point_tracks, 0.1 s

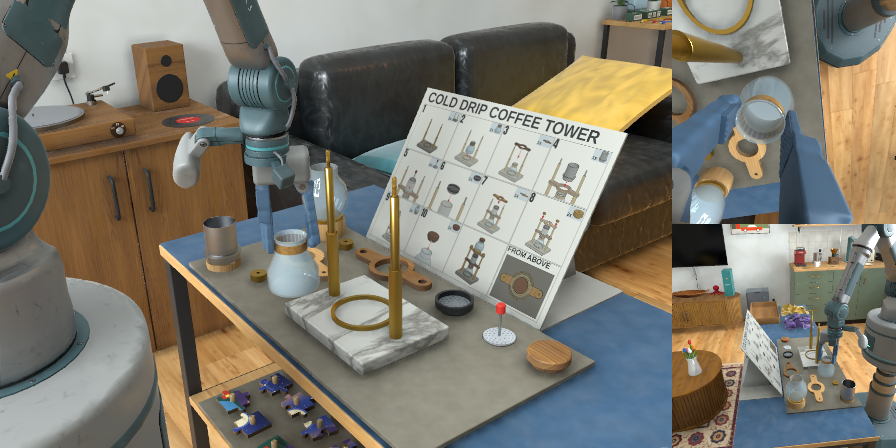R -95 29 1073, 3 92 39, -100 6 -8, 50. Base. Camera 542, -4 -92 -39
0: (268.1, 167.7, 1.026)
1: (296.0, 240.0, 1.076)
2: (250.4, 243.0, 1.070)
base: (0.000, 0.000, 0.000)

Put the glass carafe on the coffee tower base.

0: (260.6, 154.1, 0.997)
1: (287.2, 229.2, 1.047)
2: (245.2, 231.9, 1.042)
